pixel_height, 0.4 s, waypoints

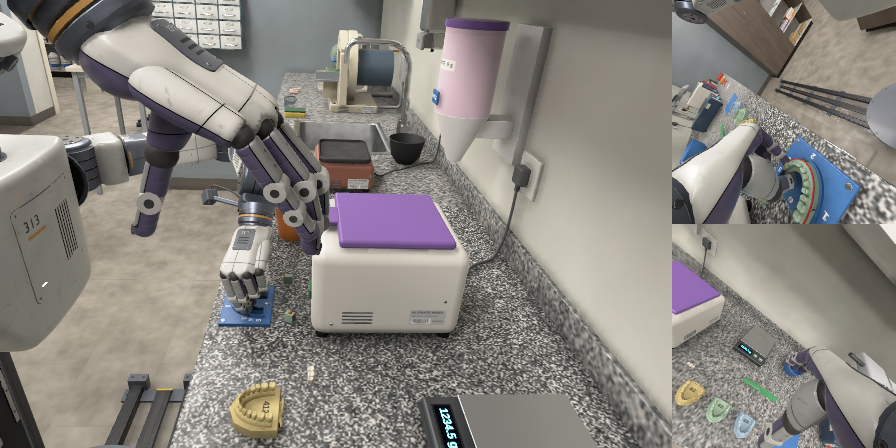R -71 154 293, 0 100 0, 100 0 6, 96, tips 15 -12 123, 21 106 124, 4 106 125, -13 107 122, -28 104 102. L -133 502 650, 16 98 -6, 29 1 96, 5, tips 15 -33 124, 16 -59 125, 6 -45 63, -10 -43 56, -22 -42 51. Camera 529, 2 46 89, 100 -5 0

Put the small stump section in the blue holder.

R228222375 L247303025500500500506t500505500i499495500m500500500r500500500l500501500
